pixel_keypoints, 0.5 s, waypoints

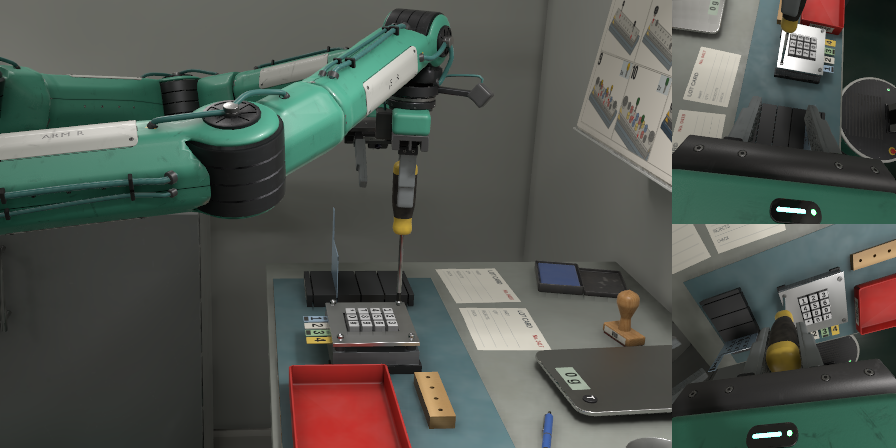R 93 -40 1243, -4 95 31, -5 31 -95, 29. L 72 -70 1389, 4 90 -44, -100 0 -8, 52. Base. Camera 559, 3 -95 -31

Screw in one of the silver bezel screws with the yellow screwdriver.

R572317499578446490557452509 L542330500 B500500500
